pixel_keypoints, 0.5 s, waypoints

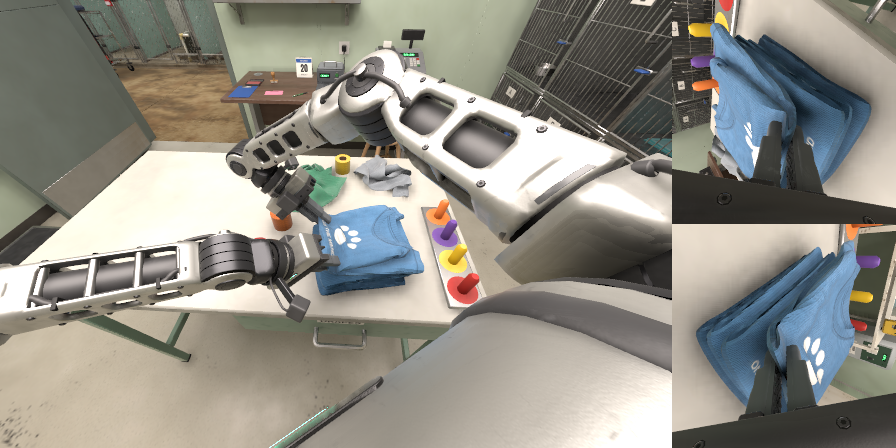R -29 -9 528, 72 58 37, 69 -56 -47, 7. L -10 79 451, 63 14 76, -69 55 47, 7. Base. Head -29 49. Camera 1327, 0 -66 -75

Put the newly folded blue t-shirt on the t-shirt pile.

R445446504483497501489490507 L445557508490561503497554509 B500500500 E501500
